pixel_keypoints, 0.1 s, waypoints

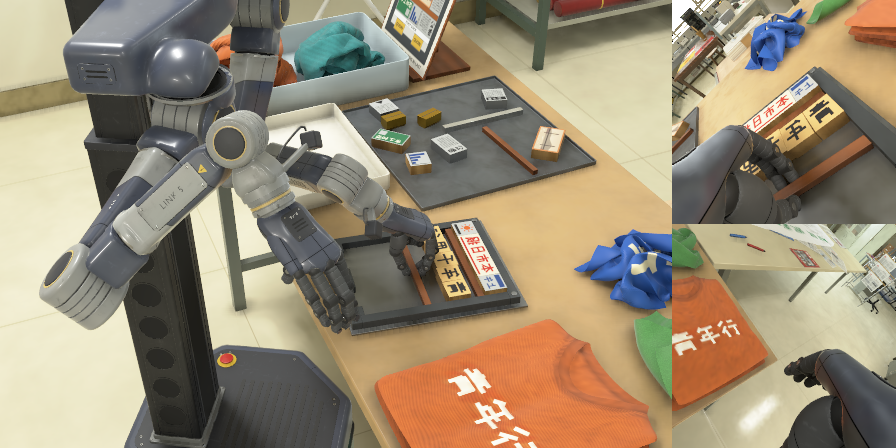R -24 95 1207, 4 80 60, 72 39 -57, 96, tips 15 -12 123, 21 106 124, 4 106 125, -13 107 122, -28 104 102. L 141 78 1627, 8 79 60, -98 18 -11, 10, tips 15 -33 124, 24 -58 126, 6 -58 126, -10 -43 56, -22 -42 51. Base. Camera 1063, -4 -80 -60

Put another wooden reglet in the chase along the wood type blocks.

R477497501452577500513633500r500500500 L560487497561569500595549496t500523499i500480500m500480500r500503505l500502505 B500500500
